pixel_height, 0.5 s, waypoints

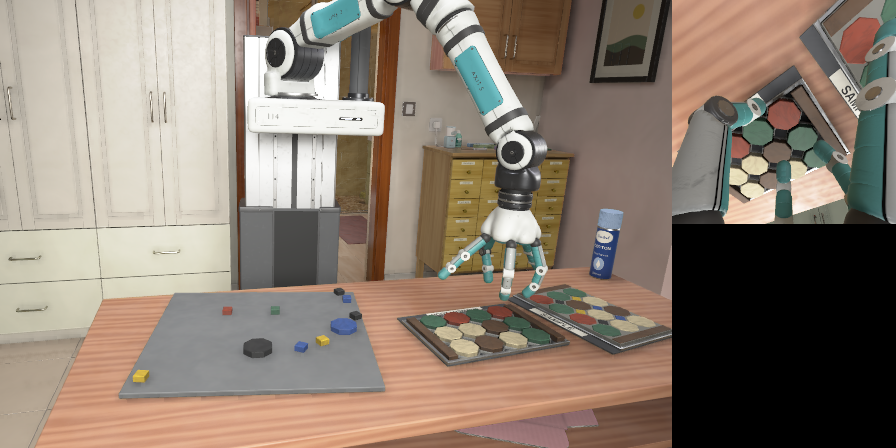R 333 338 880, 0 100 0, 35 0 -94, 70, tips 0 -44 150, 111 -36 131, 25 35 150, -25 34 149, -113 -37 129. Base. Camera 412, 1 26 97, 100 -4 0

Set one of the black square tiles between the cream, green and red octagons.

R503282074500500500588t500453496i502499498m528538498r473538497l500500500 B500500500
